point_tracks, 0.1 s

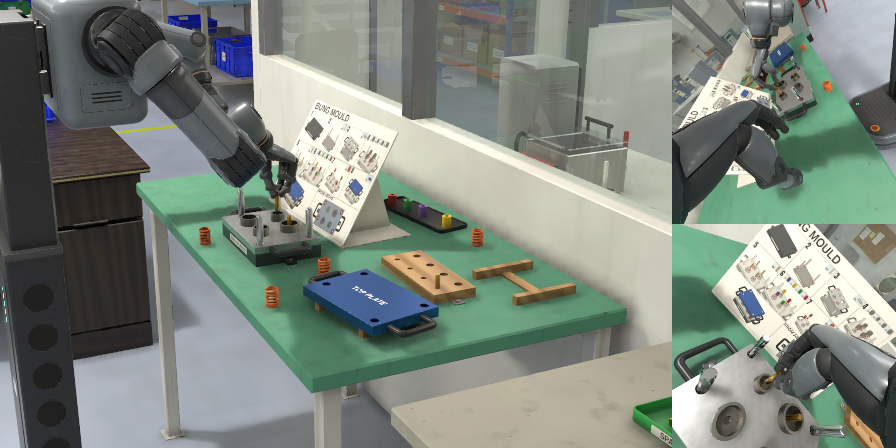R -140 -79 2374, 1 94 34, 74 -24 63, 0, tips 17 35 123, 24 55 125, 6 49 122, -14 43 56. L -330 -227 2582, 0 95 33, -64 -25 72, 61, tips 17 -8 124, 27 -85 125, 6 -86 125, -13 -40 67. Base. Camera 828, -1 -94 -33
0: (275.1, 141.5, 2.333)
1: (273.4, 190.9, 2.367)
2: (280.0, 189.1, 2.380)
3: (0.017, 0.035, 0.123)
4: (0.024, 0.055, 0.125)
5: (0.006, 0.049, 0.122)
6: (-0.014, 0.043, 0.056)
10: (206.4, 90.2, 2.543)
11: (200.0, 132.9, 2.611)
12: (217.1, 138.6, 2.552)
13: (0.017, -0.008, 0.124)
14: (0.027, -0.085, 0.125)
15: (0.006, -0.086, 0.125)
16: (-0.013, -0.040, 0.067)
base: (0.000, 0.000, 0.000)

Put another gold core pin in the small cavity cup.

0: (275.2, 142.4, 2.332)
1: (273.6, 191.8, 2.367)
2: (280.0, 190.0, 2.380)
3: (0.020, 0.045, 0.120)
4: (0.023, 0.045, 0.121)
6: (-0.013, 0.043, 0.056)
16: (-0.013, -0.040, 0.066)
